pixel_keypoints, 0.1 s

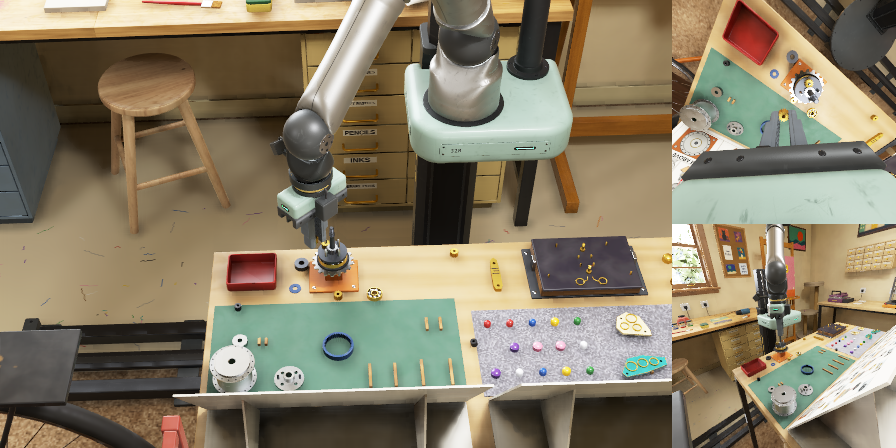R -35 22 1545, 3 71 71, 74 -49 46, 12. Base. Camera 1266, -3 -70 -71

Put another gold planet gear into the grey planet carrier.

R492424505489508506500496505
